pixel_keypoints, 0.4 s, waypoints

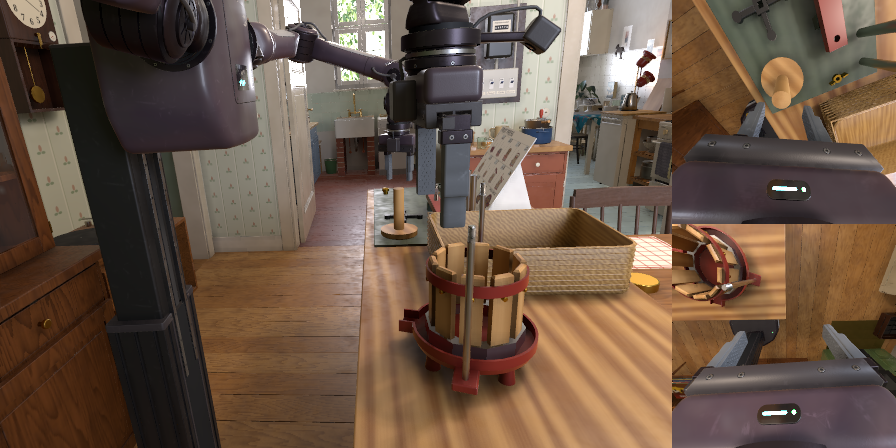R 102 -28 418, 6 95 31, -1 31 -95, 110. L 186 -142 1220, 6 95 30, 82 12 -55, 54. Base. Camera 447, -6 -95 -31

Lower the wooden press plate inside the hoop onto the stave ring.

R602270498587438499616487499 L561370507573432507551430507 B500500500
